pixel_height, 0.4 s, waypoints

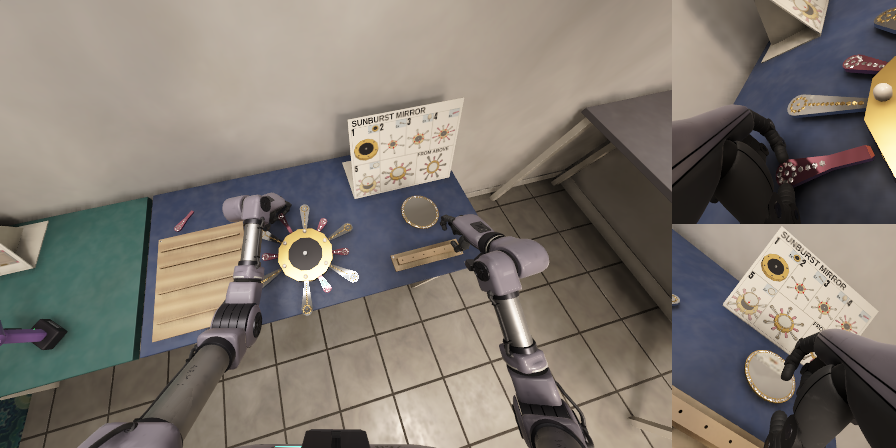R 350 652 251, -4 99 13, -25 -13 96, 20, tips 16 22 108, 23 71 109, 5 43 74, -11 40 66, -27 38 60. L -216 784 385, -2 100 -1, -59 -2 -81, 12, tips 14 -26 109, 22 -63 110, 5 -45 63, -12 -43 55, -28 -40 51. Base. Head 0 66. Camera 786, 0 91 41, 100 0 0

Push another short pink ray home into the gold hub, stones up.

R448235135500500500499t500500501i500500500m500500500r500501499l500500500 L280216004501499501488t504481492i499516490m500501501r500500500l500500500 B500500500
